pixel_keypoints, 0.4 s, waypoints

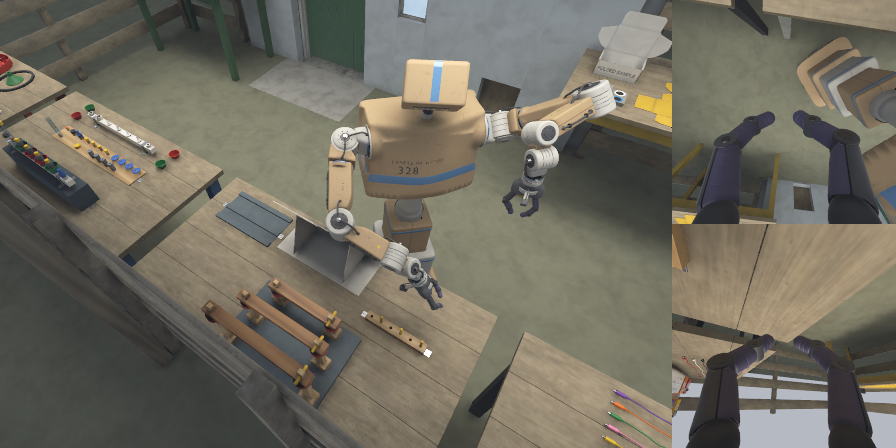R 366 268 1344, 60 56 57, 15 -78 61, 22, tips 0 -20 146, 0 19 147. L 604 -40 1265, 8 63 78, -90 -28 32, 20, tips 0 19 146, 0 -18 147. Base. Camera 2200, -4 -61 -79

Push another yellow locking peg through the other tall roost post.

R586587500602617503602605498t500500500i500500500 L689442500670477501686483499t500500500i500500500 B528442385
